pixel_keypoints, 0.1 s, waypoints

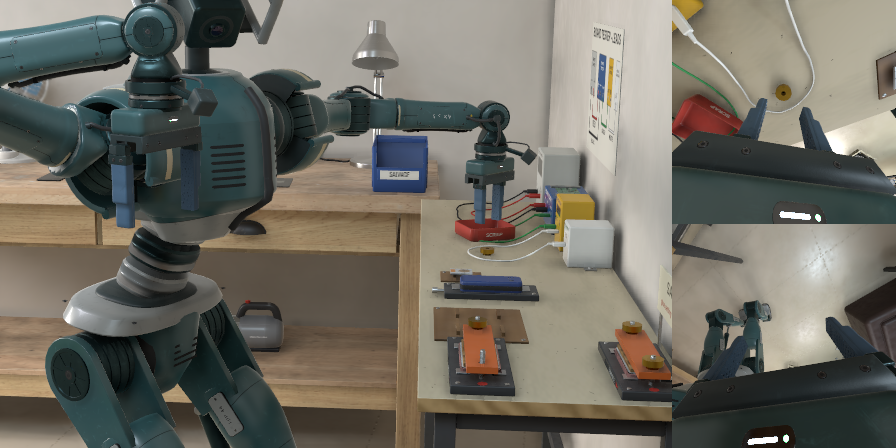R -210 -19 1327, -1 98 21, -50 18 -85, 110. L 318 -17 2338, -1 98 21, -69 14 -71, 47. Base. Camera 1362, 1 -98 -21

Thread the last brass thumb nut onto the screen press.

R321324500 L651417503640506502660497504 B500500500
